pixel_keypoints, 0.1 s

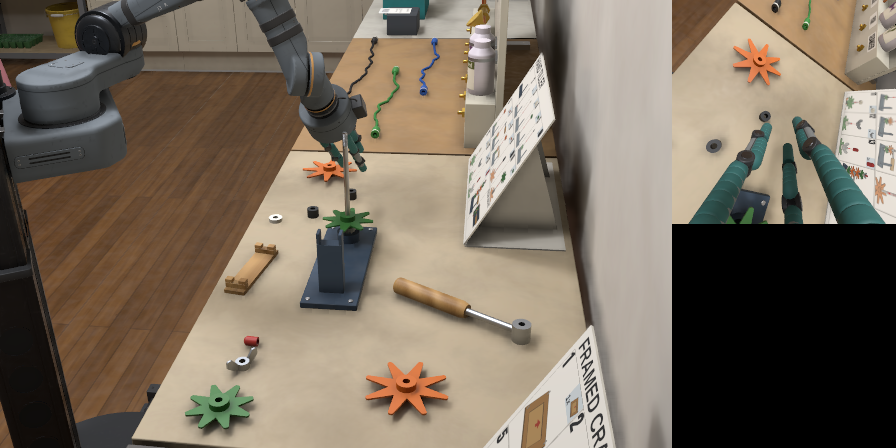R 38 -137 1733, 31 44 84, 37 -87 32, 39. Base. Camera 792, -4 -89 -46

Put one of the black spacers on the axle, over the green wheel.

R487382521503435524511398521 B500500500
